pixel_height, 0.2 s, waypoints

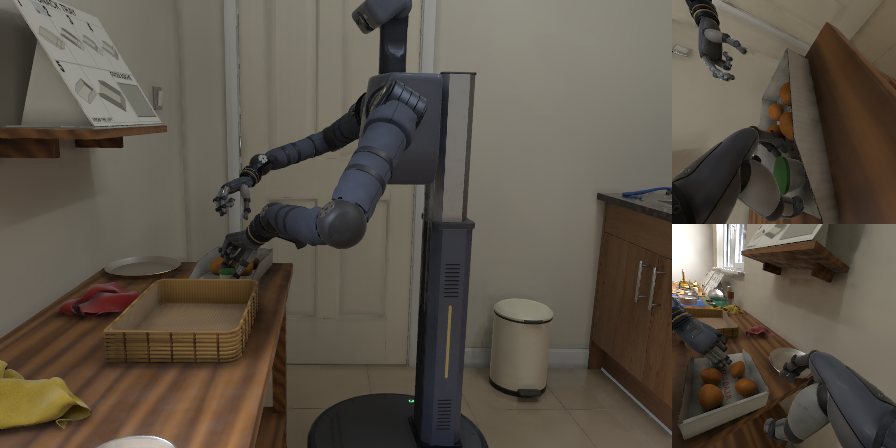R -303 294 1620, 7 86 -51, -77 -28 -57, 61, tips 15 9 125, 23 84 125, 6 84 125, -10 40 66, -21 39 59. L -268 405 1350, -51 85 -14, 37 7 -92, 62, tips 15 -8 124, 24 -85 125, 6 -85 125, -10 -41 64, -22 -40 57. Base. Camera 430, 0 20 98, 100 -1 0

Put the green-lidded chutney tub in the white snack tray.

R234212136500500500499t500500500i500500500m500501500r500500500l500500500 L229265047t500500500i500500500m500500500r500500501l500500501
